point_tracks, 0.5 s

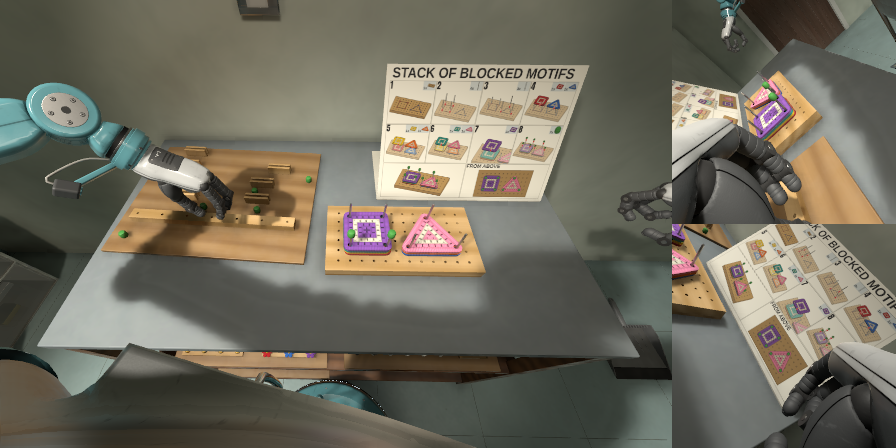R 551 6 482, -7 48 87, -50 -77 39, 9, tips 18 30 107, 18 64 107, 7 43 74. L -239 -25 493, 7 57 82, -100 5 5, 25, tips 15 -27 125, 24 -67 125, 6 -67 125. Base. Head 14 55. Camera 520, 0 -57 -82
0: (720.7, 186.8, 0.378)
1: (640.2, 232.2, 0.477)
2: (625.2, 219.9, 0.488)
3: (0.018, 0.030, 0.107)
4: (0.018, 0.064, 0.107)
5: (0.007, 0.043, 0.074)
10: (172.2, 161.4, 0.395)
11: (197.5, 210.3, 0.494)
12: (220.4, 209.1, 0.492)
13: (0.015, -0.027, 0.125)
14: (0.024, -0.067, 0.125)
15: (0.006, -0.067, 0.125)
base: (0.000, 0.000, 0.000)
head: (0.244, 0.960)

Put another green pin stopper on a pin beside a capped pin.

0: (720.4, 186.6, 0.378)
1: (640.0, 232.1, 0.477)
2: (625.0, 219.8, 0.488)
3: (0.018, 0.029, 0.107)
5: (0.007, 0.044, 0.073)
10: (101.7, 159.8, 0.407)
11: (137.8, 207.5, 0.506)
12: (159.9, 207.6, 0.505)
head: (0.243, 0.960)
